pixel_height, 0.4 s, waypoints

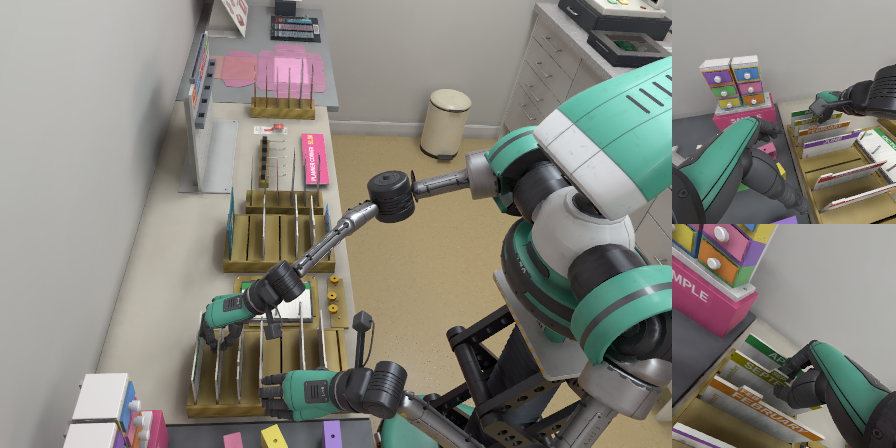R -162 927 665, -15 99 -1, -99 -15 -7, 1, tips 15 37 125, 24 53 126, 7 53 126, -10 40 66, -22 39 60. L 6 830 526, -10 83 55, 99 1 16, 96, tips 15 12 123, 21 -106 124, 4 -106 125, -13 -107 122, -28 -104 102. Base. Camera 1001, 6 65 75, 100 -9 0

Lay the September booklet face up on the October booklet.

R218343075500500500499t502518492i498492496m499492495r500500495l501500497 L298381171 B500500500
